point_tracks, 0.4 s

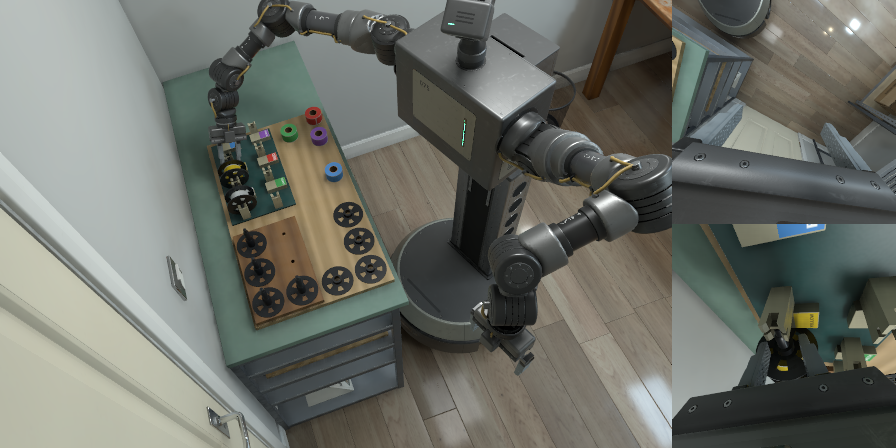R -341 -200 1849, 3 91 42, 94 -17 29, 41. L 324 246 1149, 12 53 84, 60 64 -48, 110. Base. Camera 1500, -12 -53 -84
0: (225.6, 124.9, 1.799)
1: (220.4, 162.5, 1.841)
2: (239.0, 159.9, 1.858)
10: (504.0, 323.1, 1.047)
11: (520.7, 370.2, 1.117)
12: (472.9, 322.3, 1.180)
base: (0.000, 0.000, 0.000)

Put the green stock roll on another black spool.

0: (230.6, 104.6, 1.771)
1: (227.7, 143.0, 1.822)
2: (246.4, 138.1, 1.845)
10: (504.4, 322.8, 1.047)
11: (521.1, 370.0, 1.117)
12: (473.2, 322.1, 1.180)
